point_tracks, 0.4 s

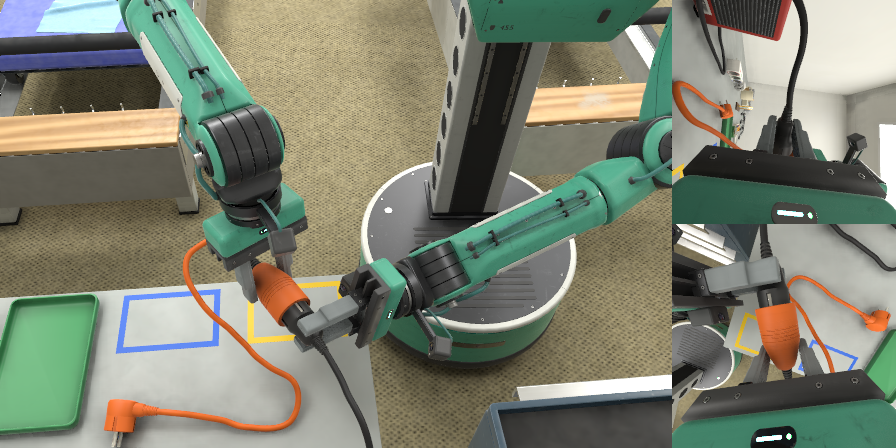R -87 73 786, 6 74 67, -79 44 -42, 41. L -33 128 734, -80 30 -51, 18 -70 -69, 23. Camera 802, 0 -62 -78
0: (252.3, 208.8, 0.706)
1: (286.2, 269.4, 0.799)
2: (245.6, 292.6, 0.773)
10: (385.1, 295.8, 0.796)
11: (310.1, 321.3, 0.720)
12: (304.6, 342.4, 0.749)

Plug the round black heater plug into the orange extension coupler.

0: (253.0, 209.6, 0.703)
1: (285.4, 271.8, 0.794)
2: (251.1, 291.8, 0.773)
10: (380.9, 288.2, 0.799)
11: (303.5, 319.0, 0.733)
12: (301.3, 329.0, 0.747)
